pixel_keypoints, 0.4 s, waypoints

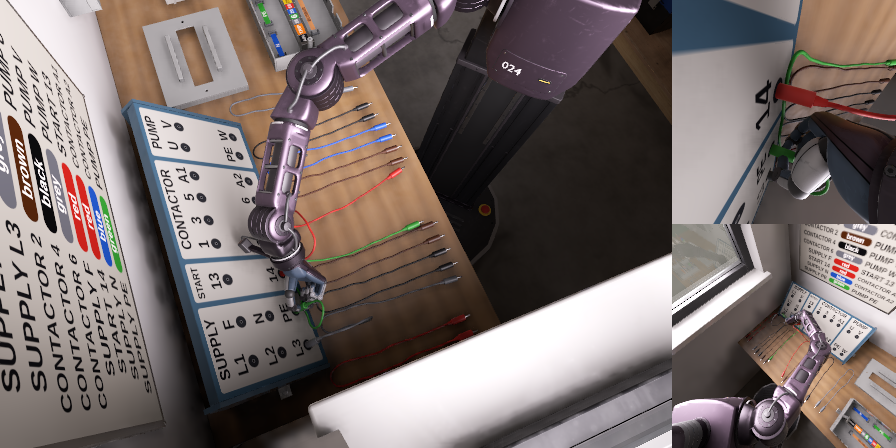R -68 173 880, -4 100 5, 64 -1 77, 0, tips 14 31 89, 15 50 91, 6 37 54, -8 36 48, -19 35 43. Base. Camera 958, 4 -34 -94

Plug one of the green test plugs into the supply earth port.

R468539500460631494472628505t500490502i499507500m499499509r500498509l501498506 B500500500
